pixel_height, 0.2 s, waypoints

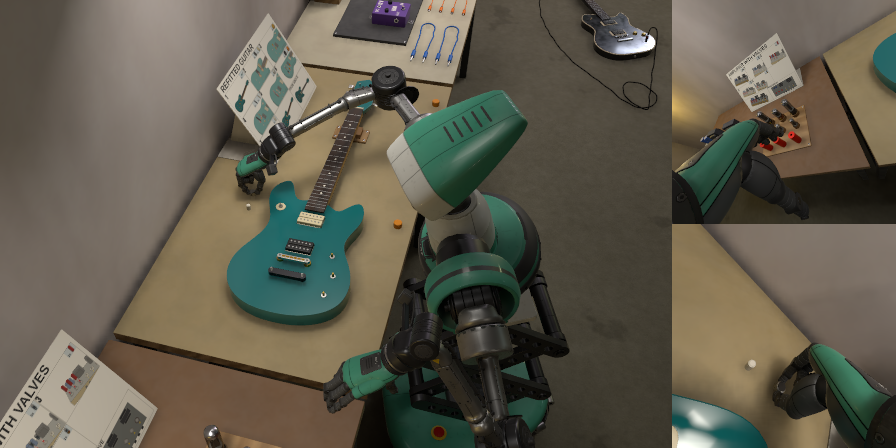R -284 1385 1412, 0 100 2, -100 0 6, 4, tips 15 33 124, 16 60 126, 6 44 69, -10 40 61, -21 39 55. L 17 1142 625, 0 100 0, 100 0 6, 96, tips 15 12 123, 21 -106 124, 4 -106 125, -13 -107 122, -28 -104 102. Base. Camera 1400, -2 74 68, 100 3 0

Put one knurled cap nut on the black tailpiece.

R250180056500500500496t501508497i501492497m500500496r500501497l500501497 L361390259 B500500501
